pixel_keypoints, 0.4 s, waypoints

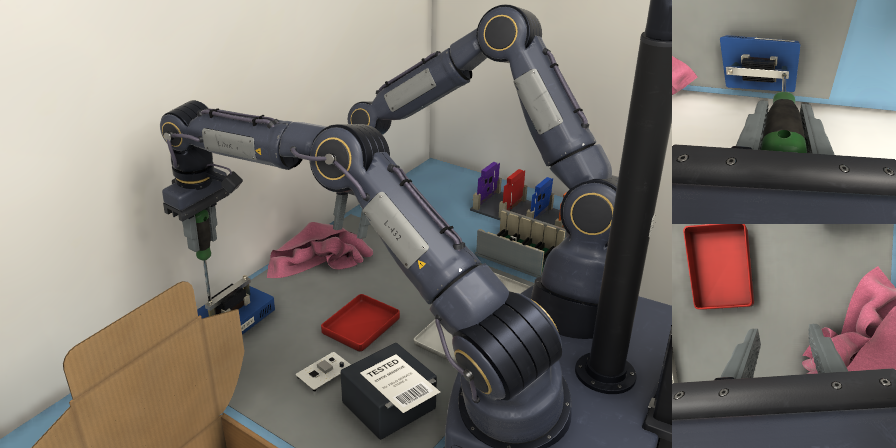R 29 8 1544, -17 95 26, -79 -28 55, 50. L -240 26 1370, 1 84 54, -63 43 -65, 32. Base. Camera 939, -5 -86 -52

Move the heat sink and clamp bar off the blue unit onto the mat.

R523419500 L359436502366527508366518495 B500500500
